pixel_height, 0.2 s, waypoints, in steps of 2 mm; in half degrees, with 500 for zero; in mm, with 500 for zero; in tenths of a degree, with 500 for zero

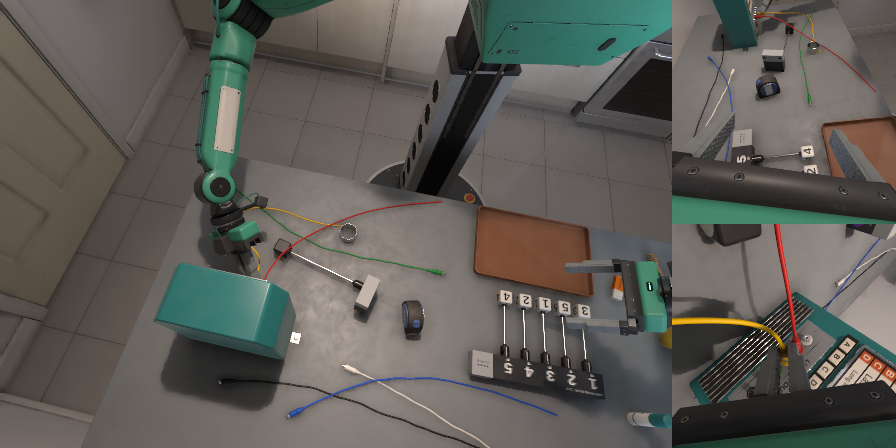R -161 795 240, 33 61 -72, 77 -61 -17, 10. L 448 653 171, -79 59 17, 37 24 90, 110. Base. Camera 1662, 3 91 42, 100 -3 0

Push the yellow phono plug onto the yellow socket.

R250279433500500500490 L573293504 B500500500
